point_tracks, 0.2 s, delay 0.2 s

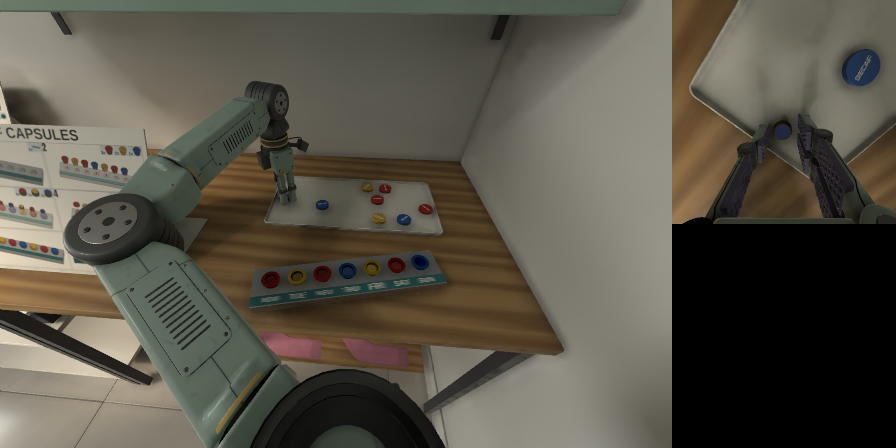R -145 -86 681, 0 71 71, 57 58 -58, 34. Base. Head 6 45. Camera 1247, 0 -71 -70
0: (276.5, 154.0, 0.597)
1: (279.5, 187.9, 0.697)
2: (288.0, 197.5, 0.666)
base: (0.000, 0.000, 0.000)
head: (0.105, 0.777)

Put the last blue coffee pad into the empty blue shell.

0: (276.5, 154.7, 0.598)
1: (279.5, 188.4, 0.698)
2: (288.0, 198.1, 0.667)
